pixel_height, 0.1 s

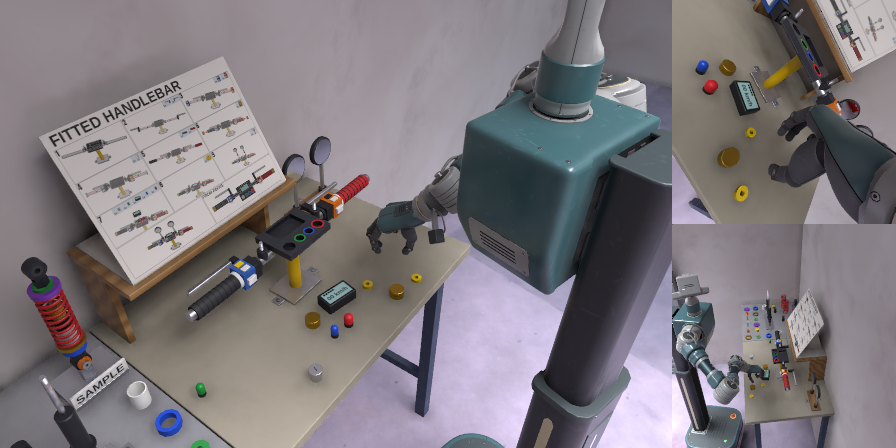R 97 812 933, -2 98 21, -98 -7 21, 45, tips 15 17 125, 24 77 126, 6 76 126, -10 40 66, -22 39 59. Base. Camera 924, -2 62 78, 100 3 0

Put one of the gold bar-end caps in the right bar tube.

R395270070506494494501t500500500i500500500m500500500r500500500l500500500 B500500500
